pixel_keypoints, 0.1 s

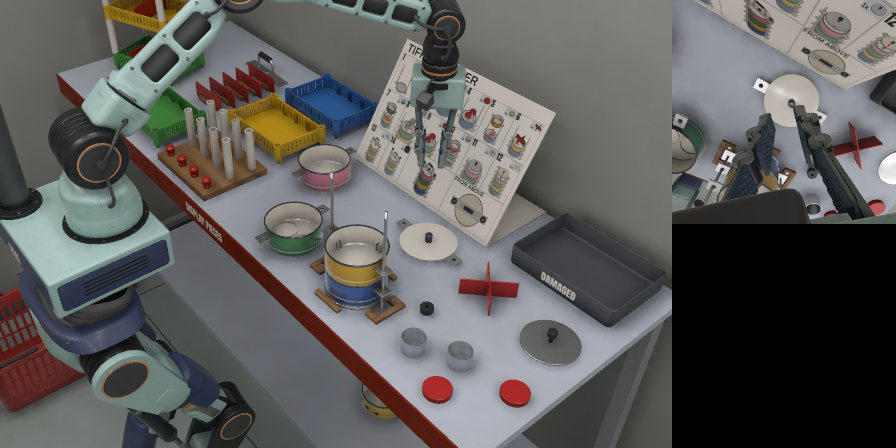R 186 -133 1463, 1 77 64, 99 8 -10, 26. Base. Camera 1011, 0 -78 -63

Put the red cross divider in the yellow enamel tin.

R599316500 B495466499
